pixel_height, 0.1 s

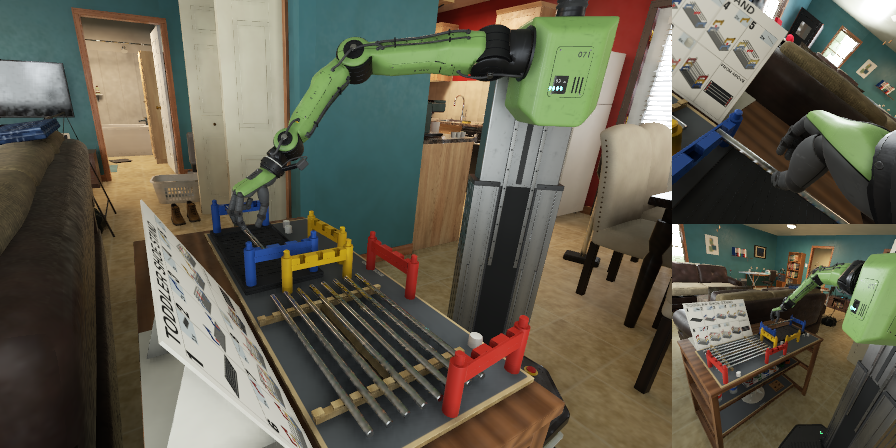R -208 305 832, -6 100 -5, -83 -8 -55, 26, tips 15 27 125, 23 67 126, 6 67 125, -10 40 66. Base. Camera 441, 1 34 94, 100 -3 0

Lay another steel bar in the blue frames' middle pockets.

R257227141497496510501t500500500i500500500m500500500r500500499 B500500500
